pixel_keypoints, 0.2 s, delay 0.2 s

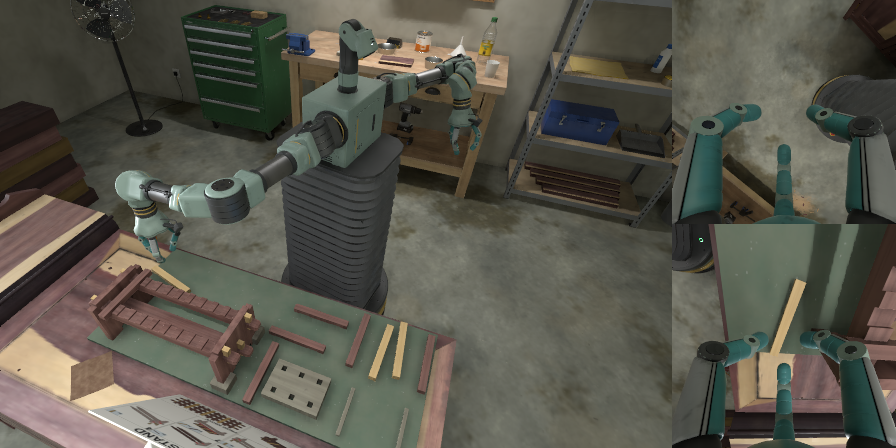R -524 84 1115, 0 78 62, -71 44 -55, 42, tips 0 -29 147, 26 14 147, -25 14 147. L 467 -285 1376, 17 84 52, -63 49 -60, 59, tips 0 37 146, 33 -19 147, -33 -19 147. Base. Camera 969, 3 -74 -67

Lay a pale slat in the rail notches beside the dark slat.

R318525531339555537319576530i500500500m501500500 L624337500618392498629378502t500500500i500500500m500500500 B500500500
